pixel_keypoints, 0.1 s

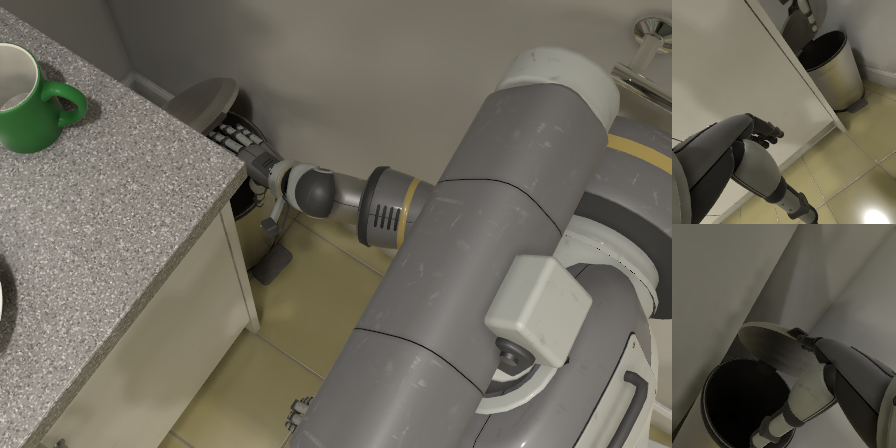R -158 -74 1264, -37 21 91, -64 -77 -8, 81, tips 13 -11 103, 22 120 83, 4 124 91, -15 122 82, -32 104 71. L -8 293 1127, -4 35 94, 83 53 -17, 81, tips 13 10 103, 18 -89 104, 3 -89 105, -11 -90 102, -24 -88 86. Camera 1667, 4 -35 -94

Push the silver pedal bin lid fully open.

R409363494400430494361358485t500500500i501505494m502505494r500500501l500501499 L496782500
